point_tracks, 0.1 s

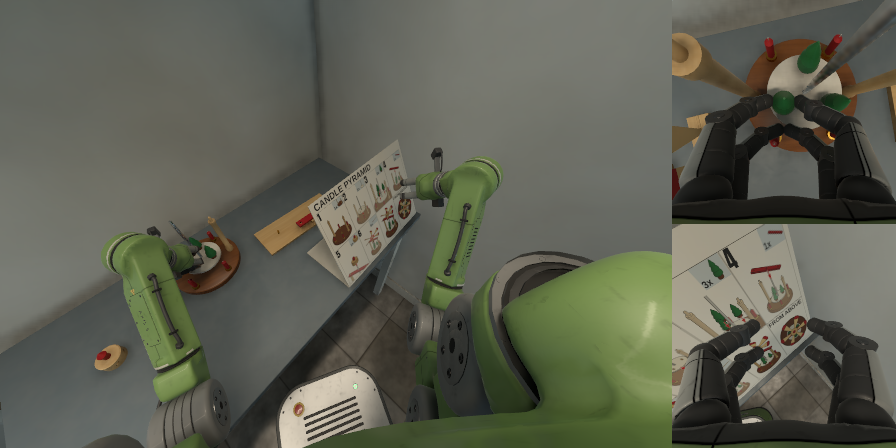R 241 -108 678, -9 -10 99, 99 -11 8, 51, tips 18 -34 147, 18 34 147, -18 34 147, -18 -34 147. L -435 117 652, -26 24 94, 84 -42 34, 21, tips 19 17 147, 18 -19 147, -18 -7 143, -18 7 143. Base. Camera 673, 0 -63 -78
0: (436.2, 184.7, 0.559)
1: (403.3, 188.6, 0.675)
2: (426.0, 186.3, 0.681)
3: (0.018, -0.034, 0.147)
4: (0.018, 0.034, 0.147)
5: (-0.018, 0.034, 0.147)
6: (-0.018, -0.034, 0.147)
10: (167.3, 259.7, 0.539)
11: (192.7, 259.8, 0.658)
12: (177.8, 266.5, 0.645)
13: (0.019, 0.017, 0.147)
14: (0.018, -0.019, 0.147)
15: (-0.018, -0.007, 0.143)
16: (-0.018, 0.007, 0.143)
base: (0.000, 0.000, 0.000)

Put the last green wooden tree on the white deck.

10: (167.5, 260.0, 0.542)
11: (190.5, 261.3, 0.659)
12: (181.0, 265.6, 0.651)
13: (0.019, 0.009, 0.143)
14: (0.018, -0.005, 0.142)
15: (-0.018, -0.004, 0.142)
16: (-0.018, 0.006, 0.142)
